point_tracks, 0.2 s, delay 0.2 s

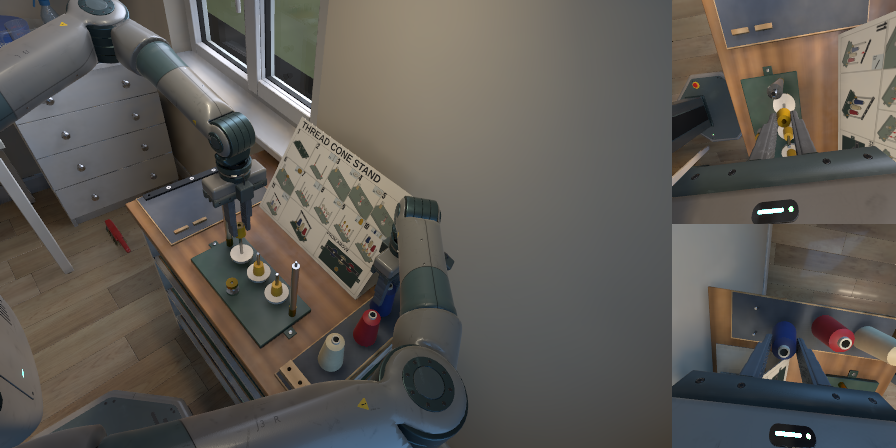R 118 163 858, -12 68 72, -72 44 -54, 45. L -231 8 873, -13 68 72, 73 -43 54, 25. Base. Camera 798, 13 -68 -72
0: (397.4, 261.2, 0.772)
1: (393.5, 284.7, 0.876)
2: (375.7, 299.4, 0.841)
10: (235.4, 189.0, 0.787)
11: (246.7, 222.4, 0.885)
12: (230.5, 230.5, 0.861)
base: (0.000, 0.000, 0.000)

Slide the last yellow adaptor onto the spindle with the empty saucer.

0: (397.5, 261.4, 0.772)
1: (392.2, 286.0, 0.873)
2: (377.2, 298.4, 0.844)
10: (235.4, 190.3, 0.789)
11: (242.5, 225.7, 0.881)
12: (235.2, 229.3, 0.870)
